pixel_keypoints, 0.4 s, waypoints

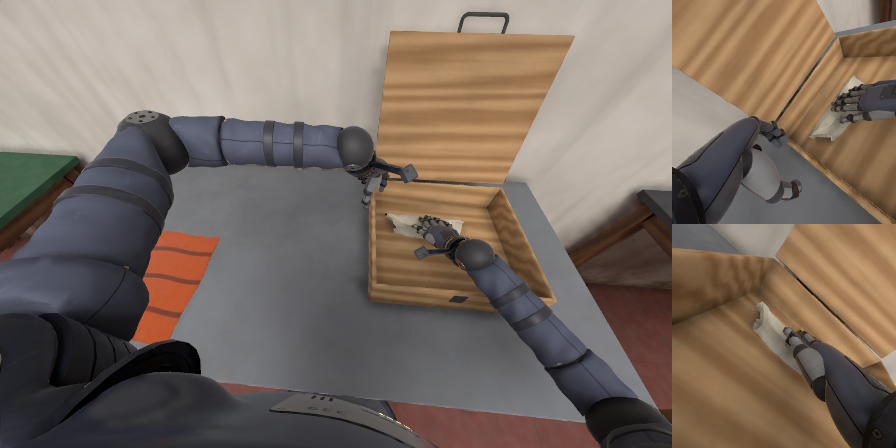R 277 79 724, 0 52 86, 1 -86 52, 30, tips 56 104 74, 27 143 97, 5 153 102, -18 144 98, -40 123 85. L 95 -75 620, 0 62 79, -51 68 -53, 58, tips 15 -10 124, 24 -83 125, 6 -83 125, -10 -40 66, -21 -39 60. Base. Head 15 52. Camera 1437, 0 -62 -79

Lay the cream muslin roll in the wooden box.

R603511512590553507587527514t500500500i500499501m500500500r500500500l500500501 L542398500530469503541443497t500500500i500500500m500500500r500500500l500500500 B500500500 E500500
